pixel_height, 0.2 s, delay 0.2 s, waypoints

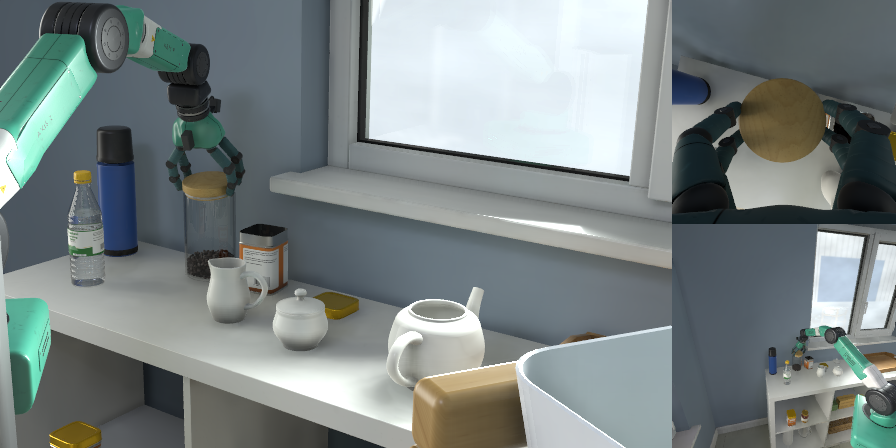R -235 418 1775, 12 93 36, 95 0 -32, 88, tips 18 -54 148, 18 50 147, -18 50 147, -18 -54 147. Camera 607, 0 27 96, 100 -2 0

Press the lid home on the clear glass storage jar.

R208183183485500504485t500511500i500480499m500480499r500524500
